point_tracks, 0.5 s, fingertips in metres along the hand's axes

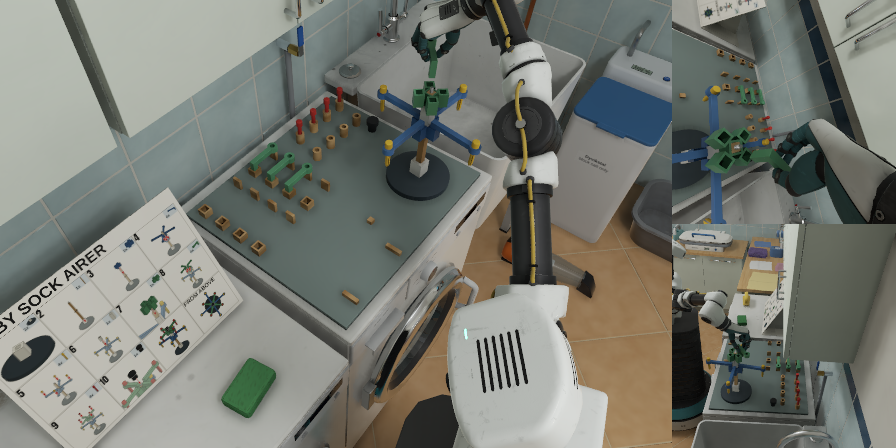R 204 -364 1185, -1 31 95, -100 0 -1, 10, tips 15 33 124, 24 57 126, 6 58 125, -10 43 55, -22 41 51. Base. Camera 1901, 0 -62 -79
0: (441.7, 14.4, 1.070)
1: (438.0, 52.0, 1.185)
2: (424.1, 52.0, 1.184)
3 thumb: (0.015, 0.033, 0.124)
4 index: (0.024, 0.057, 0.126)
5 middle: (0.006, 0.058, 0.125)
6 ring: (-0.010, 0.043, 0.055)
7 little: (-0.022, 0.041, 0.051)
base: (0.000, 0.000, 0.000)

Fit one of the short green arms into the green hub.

0: (440.1, 17.5, 1.077)
1: (434.5, 55.0, 1.190)
2: (425.1, 55.1, 1.190)
3 thumb: (0.016, 0.044, 0.121)
4 index: (0.022, 0.051, 0.124)
5 middle: (0.006, 0.054, 0.124)
6 ring: (-0.010, 0.044, 0.055)
7 little: (-0.021, 0.041, 0.051)
